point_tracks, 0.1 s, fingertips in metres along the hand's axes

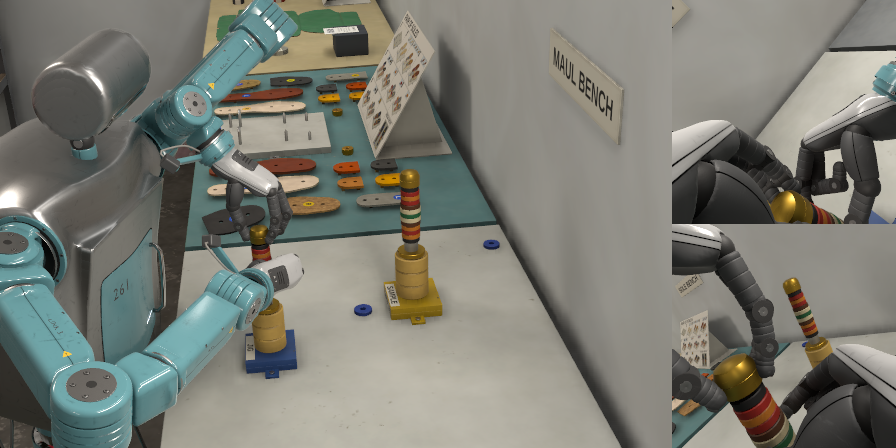R -115 72 1567, -33 2 94, 92 -21 33, 15, tips 16 26 124, 15 67 125, 6 45 63. L -122 15 1542, 6 90 42, -98 -3 19, 23, tips 15 -27 124, 22 -64 126, 3 -65 125. Base. Camera 902, -5 -90 -43
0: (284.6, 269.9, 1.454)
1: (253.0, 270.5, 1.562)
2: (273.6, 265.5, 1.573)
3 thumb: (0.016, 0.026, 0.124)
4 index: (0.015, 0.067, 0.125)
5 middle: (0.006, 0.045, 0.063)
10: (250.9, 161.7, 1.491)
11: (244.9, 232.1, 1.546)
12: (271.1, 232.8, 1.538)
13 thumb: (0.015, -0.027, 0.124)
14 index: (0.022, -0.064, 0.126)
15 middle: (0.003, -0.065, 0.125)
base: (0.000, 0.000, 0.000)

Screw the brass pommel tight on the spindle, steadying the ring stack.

0: (284.5, 269.8, 1.454)
1: (257.2, 269.4, 1.564)
2: (269.1, 266.5, 1.571)
3 thumb: (0.017, 0.043, 0.120)
4 index: (0.018, 0.051, 0.120)
10: (250.5, 161.7, 1.491)
11: (250.6, 230.5, 1.550)
12: (264.1, 234.4, 1.534)
13 thumb: (0.018, -0.053, 0.115)
14 index: (0.020, -0.046, 0.120)
15 middle: (0.004, -0.056, 0.122)
